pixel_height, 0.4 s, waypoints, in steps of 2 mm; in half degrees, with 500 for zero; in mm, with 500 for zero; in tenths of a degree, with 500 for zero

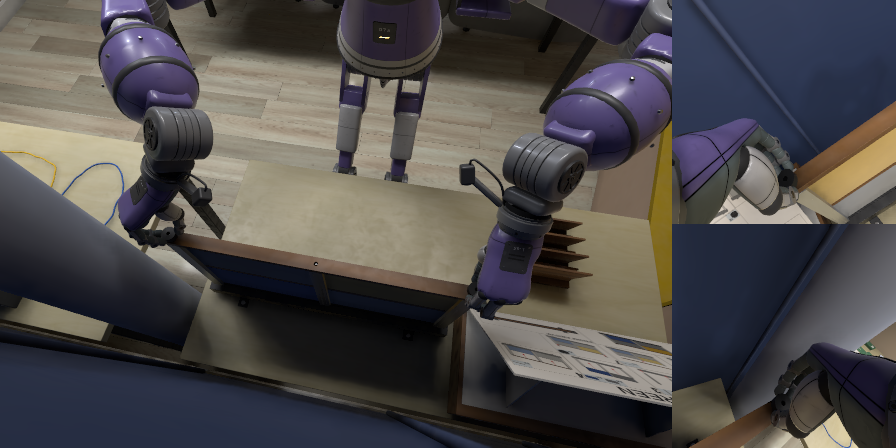R -313 587 258, 0 100 -1, -92 0 -40, 17, tips 15 31 124, 24 62 124, 6 64 125, -10 41 59. L 199 588 154, 1 100 0, 21 0 98, 17, tips 16 -30 124, 24 -63 125, 6 -62 125, -10 -41 58. Base. Camera 1657, -4 91 42, 100 4 0

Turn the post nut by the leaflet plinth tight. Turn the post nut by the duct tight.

R168233535500575500485t501513496i499496499m500490496r500502497 L477289534500569500485t499489497i499507498m500504499r500499498 B500500500
